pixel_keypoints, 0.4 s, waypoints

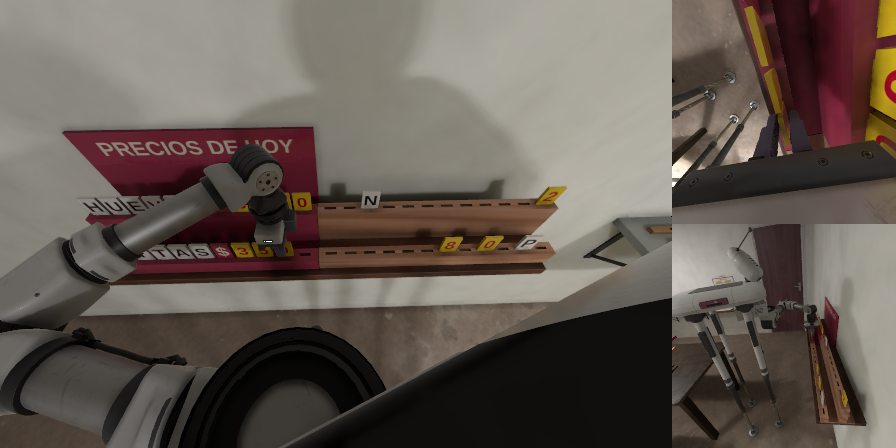R -124 52 577, 0 61 79, -2 -79 61, 16. Base. Head -23 52. Camera 1426, 0 -61 -79

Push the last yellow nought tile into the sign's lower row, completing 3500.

R433475477443542473446515487 B500500500 E500500
